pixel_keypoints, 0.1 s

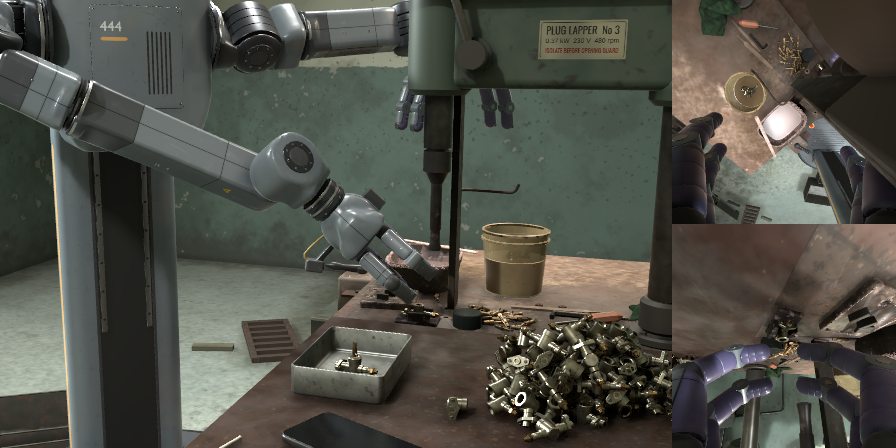R 125 89 1171, 74 64 23, -14 -19 97, 29, tips 22 -24 156, 22 24 156, -22 23 156, -22 -23 156. L 193 -168 1277, -1 98 19, -89 8 -45, 151, tips 22 88 176, 22 -88 176, -22 -88 176, -22 88 176. Camera 368, 1 -98 -19

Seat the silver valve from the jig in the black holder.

R499482491563567489555554493t500500500i500500500m500499500r500501500 L620230500573345500660342500
